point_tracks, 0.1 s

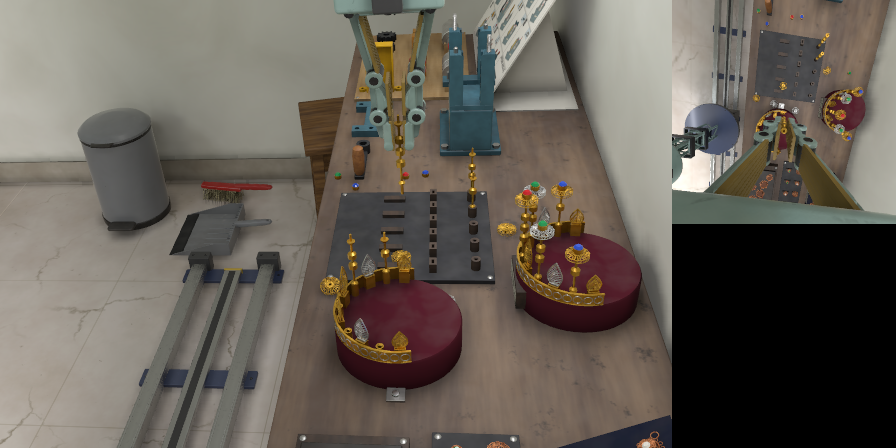R 77 -118 950, 10 81 58, 99 -2 -15, 10. Camera 730, -8 -82 -57
0: (392.1, 35.4, 0.881)
1: (385.6, 128.0, 0.953)
2: (409.9, 127.1, 0.948)

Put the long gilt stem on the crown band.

0: (360.3, 40.1, 0.850)
1: (358.1, 136.0, 0.920)
2: (374.8, 135.7, 0.917)
